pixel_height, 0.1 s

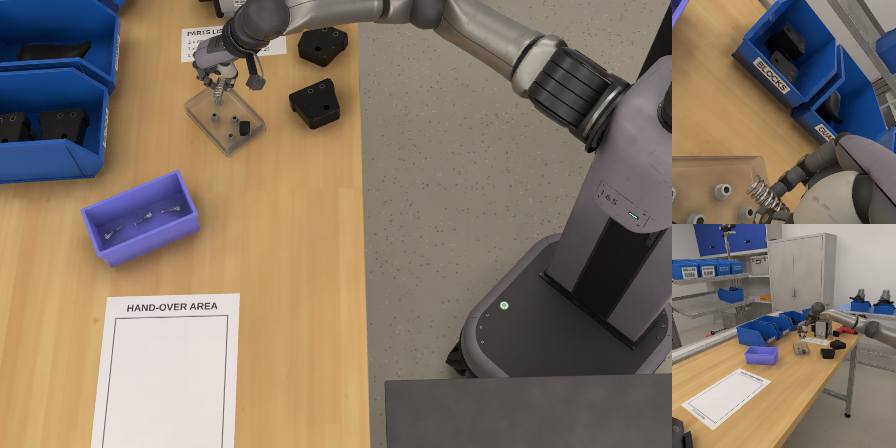R -248 1195 851, 0 100 0, -98 0 18, 4, tips 13 28 104, 13 50 105, 6 38 53, -9 36 47. Camera 1278, -4 90 44, 100 5 0

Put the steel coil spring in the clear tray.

R220089069500500500496t501510496i501490496m500500500r500500500
